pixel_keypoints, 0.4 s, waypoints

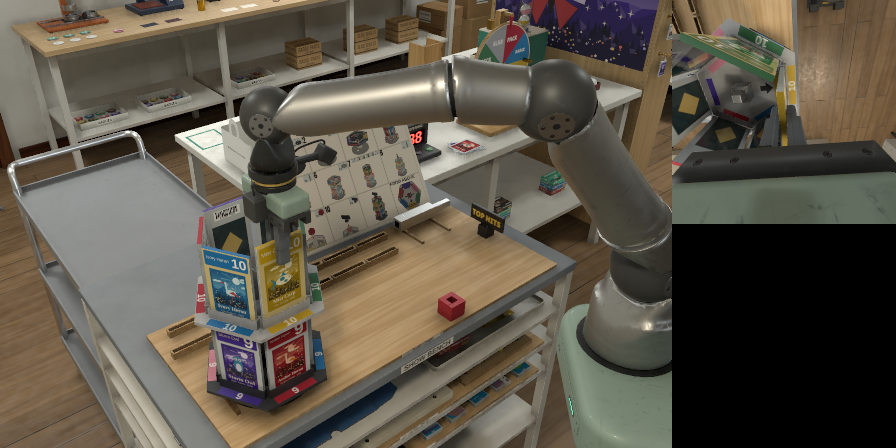R -85 45 982, 2 85 53, 61 41 -68, 7. Base. Camera 1741, -2 -85 -53

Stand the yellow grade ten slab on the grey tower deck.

R438451509437544513451563503
